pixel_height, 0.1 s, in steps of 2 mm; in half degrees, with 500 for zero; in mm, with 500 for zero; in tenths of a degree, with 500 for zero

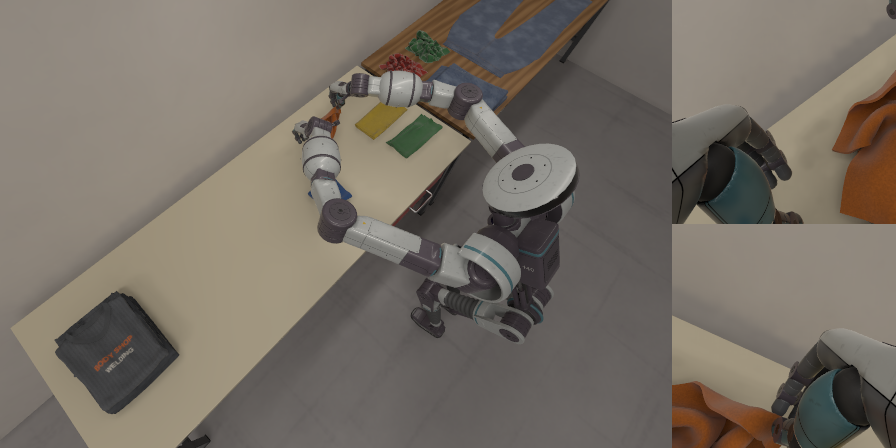R 33 1267 1244, -4 100 7, -57 -8 82, 0, tips 22 49 151, 30 70 154, 6 69 153. L -110 1283 1022, -2 100 2, 66 3 -75, 38, tips 21 -29 153, 29 -87 154, 6 -88 155. Base. Camera 2178, 2 90 43, 100 -2 0

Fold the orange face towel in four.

R335102454498486501499t500505498i500494498m500500500 L306140445500499501501t500500500i500499500m500500500 B500500500
